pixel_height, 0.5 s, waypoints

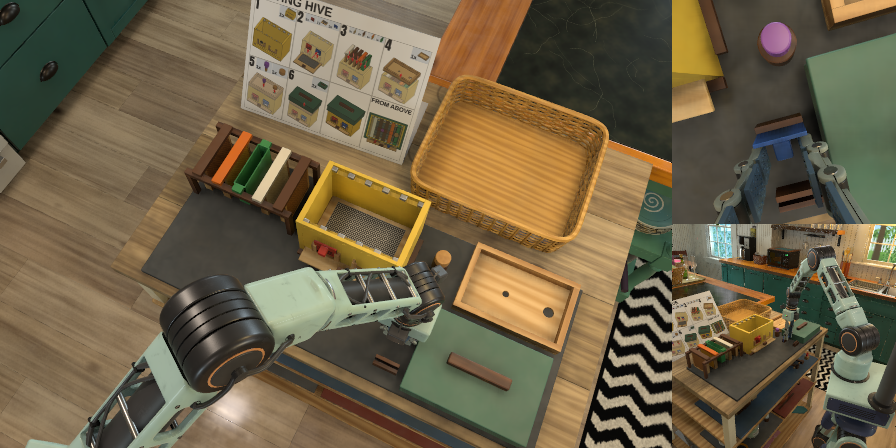R 120 1069 268, 2 100 3, 90 0 -43, 32. Base. Camera 1131, 0 91 42, 100 0 0

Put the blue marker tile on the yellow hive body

R399331061500500500468 B500500500
